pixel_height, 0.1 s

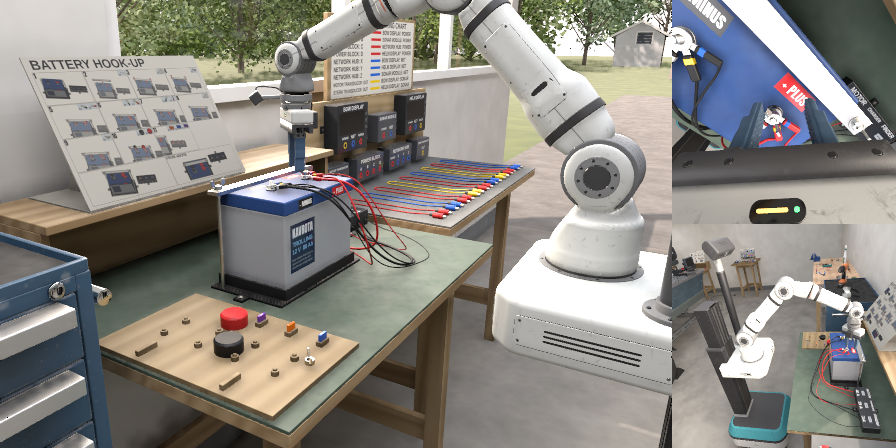R -86 248 1256, 0 100 0, -31 0 95, 45. Base. Camera 487, 0 30 96, 100 -1 0

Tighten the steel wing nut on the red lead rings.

R297163238500500500500 B500500500
